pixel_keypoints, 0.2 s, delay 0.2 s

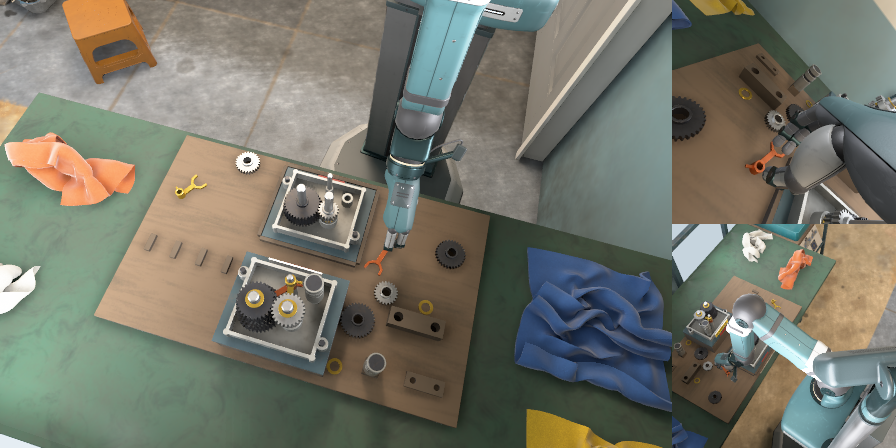R 114 13 837, -3 40 92, -24 89 -40, 28, tips 15 26 124, 23 68 126, 6 68 126. Base. Camera 858, 3 -40 -92

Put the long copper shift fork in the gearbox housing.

R564484549556504544551540542t500500500 B500500500
